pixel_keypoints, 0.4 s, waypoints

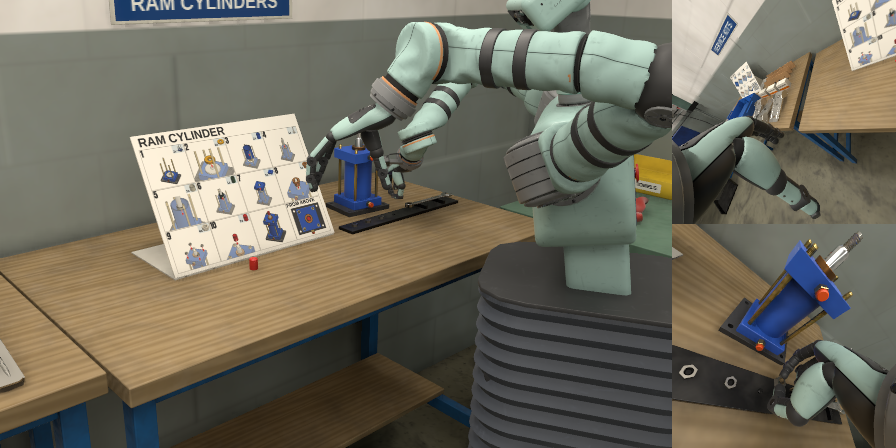R 149 -64 1781, -1 94 33, -26 -32 91, 3, tips 15 28 90, 17 49 92, 5 37 54. L 20 -57 976, -1 94 33, 100 1 1, 81, tips 13 10 103, 18 -89 104, 3 -90 105. Base. Camera 576, 1 -94 -33

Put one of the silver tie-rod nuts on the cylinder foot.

R561365492560437494557435490t501507497i500493496m500501499 L515306500 B500500500
